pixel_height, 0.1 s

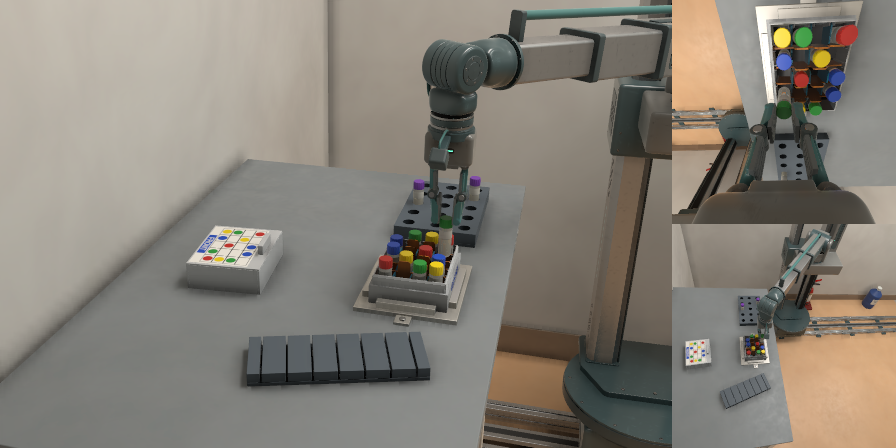R 170 507 1155, 0 100 0, -96 0 27, 19. Base. Camera 635, 0 41 91, 100 0 0

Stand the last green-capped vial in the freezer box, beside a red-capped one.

R445232093500500500495 B500500500
